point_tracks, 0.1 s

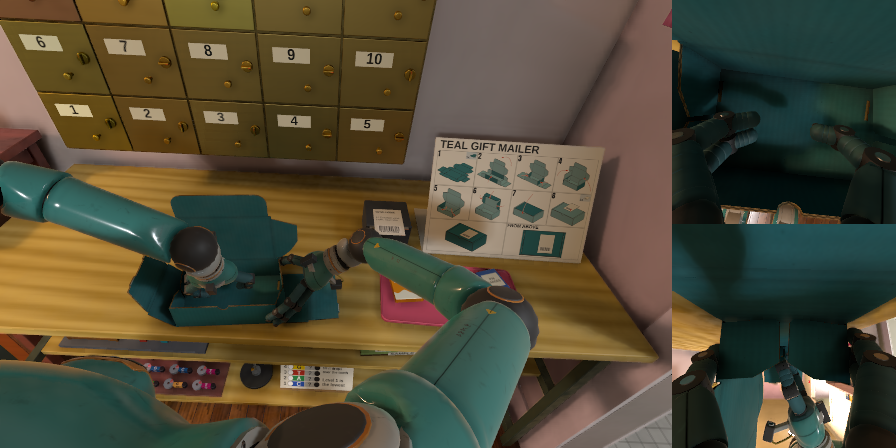R -135 147 762, -84 44 33, 10 71 -70, 126, tips 0 -74 144, 12 74 146, -12 73 146. L -248 142 752, -9 44 89, 99 -7 13, 51, tips 0 35 131, 12 -31 131, -12 -35 136. Base. Camera 651, 4 -75 -66
0: (319.0, 267.0, 0.723)
1: (276.1, 262.5, 0.813)
2: (274.5, 317.4, 0.711)
3: (0.000, -0.074, 0.144)
4: (0.012, 0.074, 0.146)
5: (-0.012, 0.073, 0.146)
10: (210.7, 270.1, 0.645)
11: (240.0, 285.4, 0.757)
12: (207.2, 288.5, 0.748)
13: (0.000, 0.035, 0.131)
14: (0.012, -0.031, 0.131)
15: (-0.012, -0.035, 0.136)
base: (0.000, 0.000, 0.000)

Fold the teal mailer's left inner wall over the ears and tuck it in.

0: (318.9, 268.0, 0.723)
1: (276.1, 265.2, 0.810)
2: (274.5, 316.3, 0.715)
3: (0.000, -0.065, 0.147)
4: (0.012, 0.062, 0.151)
5: (-0.012, 0.065, 0.149)
10: (197.0, 253.6, 0.613)
11: (230.2, 269.7, 0.726)
12: (197.9, 271.6, 0.720)
13: (0.000, 0.033, 0.130)
15: (-0.012, -0.032, 0.132)
